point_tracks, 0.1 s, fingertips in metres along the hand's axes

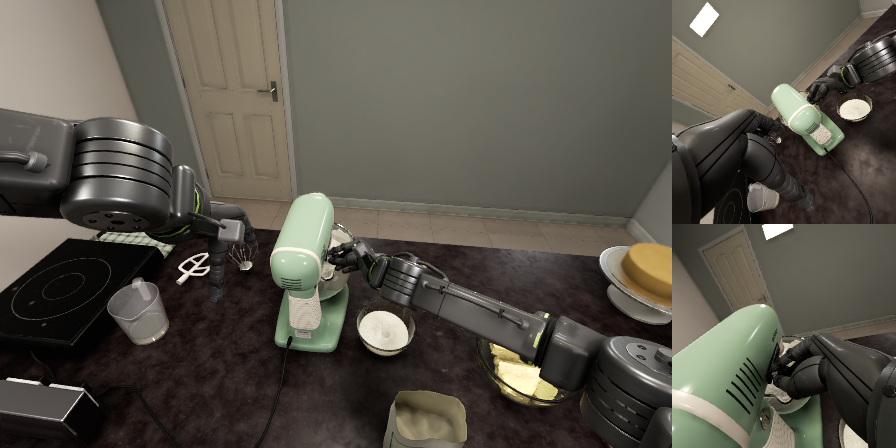R -6 75 691, -81 25 53, 32 -56 76, 0, tips 14 38 103, 24 51 107, 4 43 104, -10 40 103, -23 41 92. L -132 53 430, 0 81 59, -18 58 -79, 81, tips 13 10 103, 18 -89 104, 3 -90 105, -11 -90 102, -24 -88 86. Camera 717, 0 -80 -59
0: (383.1, 246.6, 0.628)
1: (330.5, 262.2, 0.683)
2: (333.6, 256.0, 0.699)
3 thumb: (0.014, 0.038, 0.103)
4 index: (0.024, 0.051, 0.107)
5 middle: (0.004, 0.043, 0.104)
6 ring: (-0.010, 0.040, 0.103)
7 little: (-0.023, 0.041, 0.092)
10: (213.1, 182.3, 0.359)
11: (215.1, 292.6, 0.390)
12: (248.2, 239.5, 0.470)
13 thumb: (0.013, 0.010, 0.103)
14 index: (0.018, -0.089, 0.104)
15 middle: (0.003, -0.090, 0.105)
16 ring: (-0.011, -0.090, 0.102)
17 little: (-0.024, -0.088, 0.086)

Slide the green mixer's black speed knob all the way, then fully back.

0: (383.8, 247.1, 0.622)
1: (330.5, 262.6, 0.677)
2: (333.6, 256.3, 0.692)
3 thumb: (0.015, 0.050, 0.097)
4 index: (0.017, 0.031, 0.098)
5 middle: (0.004, 0.039, 0.103)
7 little: (-0.023, 0.042, 0.092)
10: (212.6, 182.7, 0.356)
11: (214.7, 293.5, 0.388)
12: (248.0, 239.9, 0.467)
